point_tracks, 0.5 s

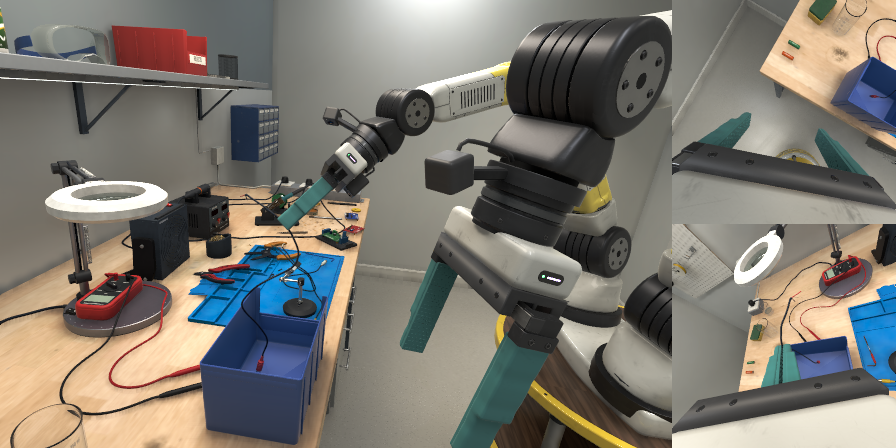R -76 -7 605, -72 68 -9, -10 3 99, 2. L 90 136 332, -32 91 25, -15 -31 94, 110. Camera 498, 7 -94 -32
0: (341.7, 168.1, 0.616)
1: (287.0, 218.6, 0.594)
2: (287.3, 219.1, 0.616)
10: (496.2, 256.2, 0.302)
11: (412.4, 335.1, 0.393)
12: (475.0, 442.5, 0.271)

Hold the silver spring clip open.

0: (328.9, 202.6, 0.589)
1: (281.5, 264.3, 0.590)
2: (285.9, 263.5, 0.610)
10: (496.1, 256.2, 0.302)
11: (412.3, 335.1, 0.393)
12: (474.9, 442.5, 0.271)
